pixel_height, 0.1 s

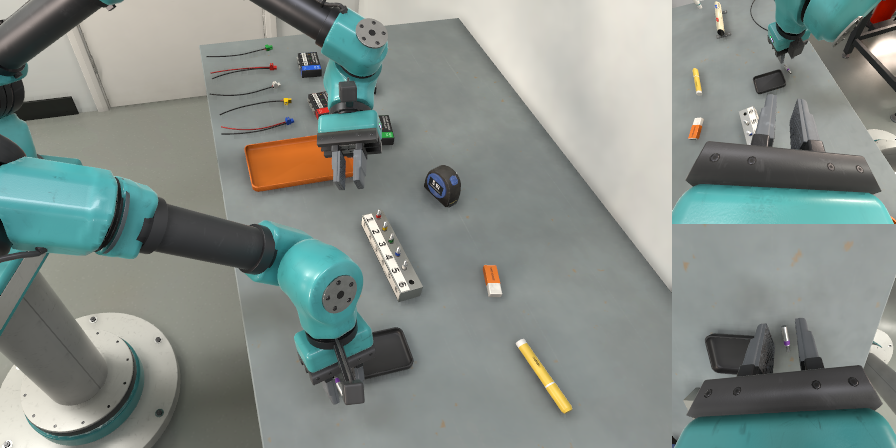R 34 708 285, 18 93 -32, -90 2 -44, 28. L 41 569 557, -2 38 -93, -96 25 12, 20. Camera 759, 3 77 63, 100 -4 0

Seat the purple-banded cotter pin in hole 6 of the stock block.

R343386036500500500491 L348178190
